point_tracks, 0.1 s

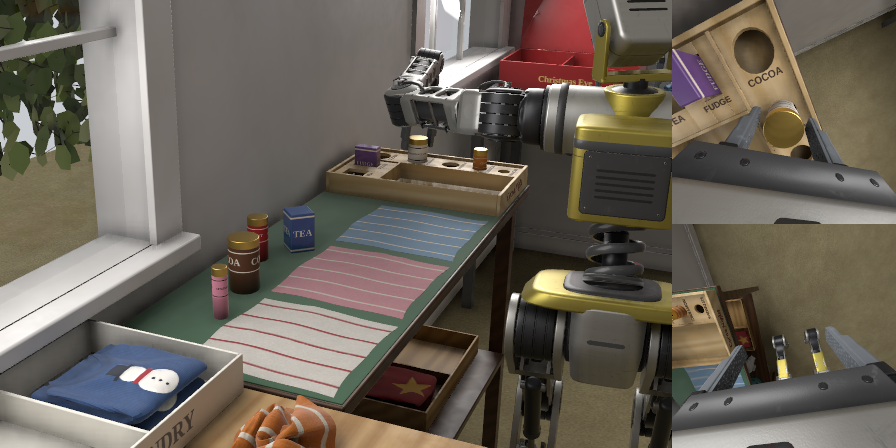R 633 -294 2018, -1 94 34, 95 11 -28, 110. L 201 -200 2291, -9 88 47, 87 -16 46, 63. Base. Camera 678, 1 -94 -34
0: (632.0, 32.2, 1.977)
1: (594.7, 85.8, 2.036)
2: (656.9, 90.0, 2.000)
10: (422.9, 96.5, 2.235)
11: (430.2, 140.3, 2.310)
12: (402.2, 144.2, 2.272)
base: (0.000, 0.000, 0.000)

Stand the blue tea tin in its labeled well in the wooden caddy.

10: (423.8, 91.2, 2.228)
11: (431.2, 135.2, 2.304)
12: (403.1, 139.1, 2.266)
